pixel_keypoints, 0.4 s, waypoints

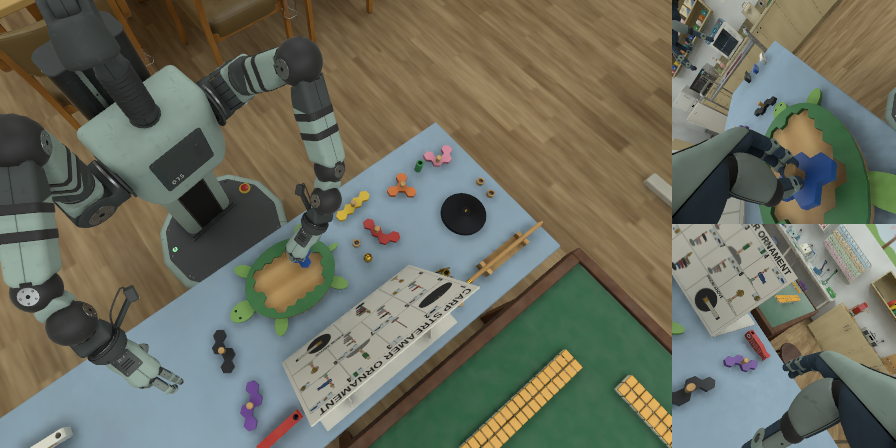R -342 276 793, 0 37 93, 73 64 -25, 81, tips 13 -11 103, 20 89 104, 5 90 105, -8 33 56. L -94 72 1053, 0 37 93, 64 -71 28, 5, tips 13 -30 104, 20 -50 106, 5 -46 105, -9 -36 48. Base. Camera 1797, 0 -37 -93

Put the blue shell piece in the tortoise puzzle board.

R296705500t500500500i500500500m500500500r500500500 L460518509466538507462545509t502492498i500506498m500502499r500500500 B500500500
